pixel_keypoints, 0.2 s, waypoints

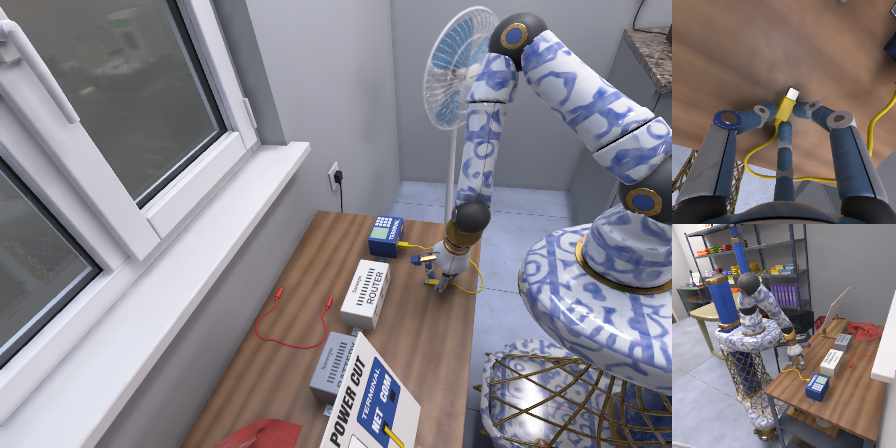R 267 146 921, -4 65 76, 30 -72 63, 19, tips 0 -18 147, 17 11 147, -12 9 147. Base. Camera 771, -16 -74 -65

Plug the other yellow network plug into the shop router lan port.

R613545505600592508601578502t500499499i501499500m504496500 B500500500
